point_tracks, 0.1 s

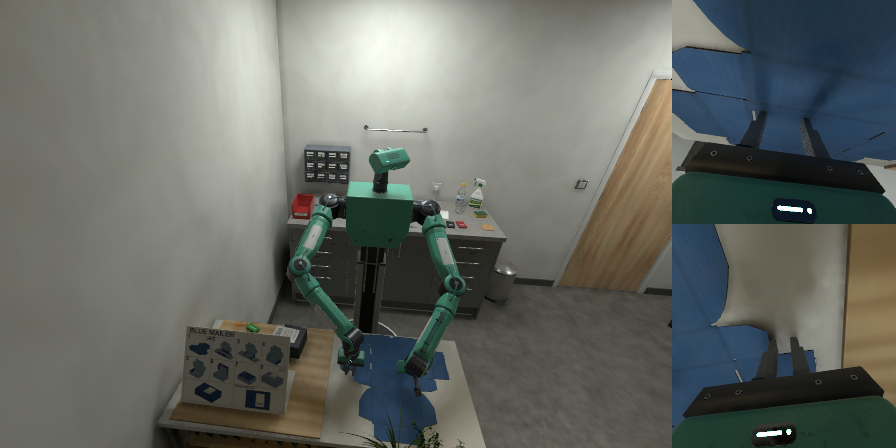R 60 644 1348, -3 87 49, -99 -8 7, 19. L 314 647 1366, 3 51 86, -99 -6 8, 50. Base. Camera 2122, 2 -87 -49
0: (350.5, 352.7, 1.289)
1: (353.3, 371.5, 1.347)
2: (344.4, 370.5, 1.350)
10: (411.0, 366.5, 1.264)
11: (398.1, 368.9, 1.369)
12: (414.2, 370.5, 1.364)
base: (0.000, 0.000, 0.000)

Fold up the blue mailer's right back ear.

0: (353.2, 350.0, 1.278)
1: (356.6, 369.0, 1.336)
2: (347.2, 368.1, 1.339)
10: (410.2, 367.7, 1.270)
11: (397.5, 370.2, 1.375)
12: (413.6, 371.8, 1.370)
